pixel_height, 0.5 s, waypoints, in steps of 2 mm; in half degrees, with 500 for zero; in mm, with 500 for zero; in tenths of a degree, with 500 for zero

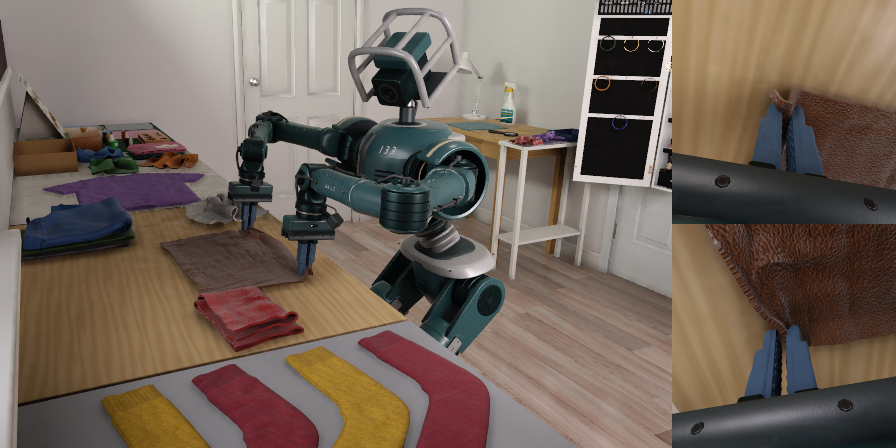R -236 512 1588, -11 99 -6, -88 -12 -47, 7. L -66 512 1281, -10 99 -8, -88 -13 -46, 6. Base. Camera 1337, 0 30 95, 100 -1 0

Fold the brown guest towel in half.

R242212432501500500501 L298253432500500499502 B500500500
